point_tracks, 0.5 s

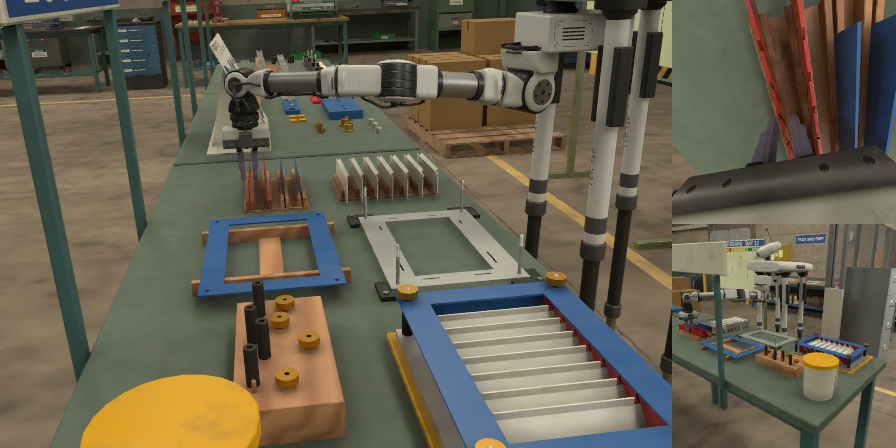R -214 -121 1553, 3 94 35, 99 -7 10, 19. Base. Camera 488, -3 -93 -36
0: (244.3, 125.7, 1.511)
1: (240.4, 174.3, 1.551)
2: (256.1, 173.3, 1.555)
base: (0.000, 0.000, 0.000)

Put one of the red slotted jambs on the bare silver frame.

0: (244.6, 127.7, 1.512)
1: (244.4, 175.9, 1.553)
2: (252.6, 175.4, 1.555)
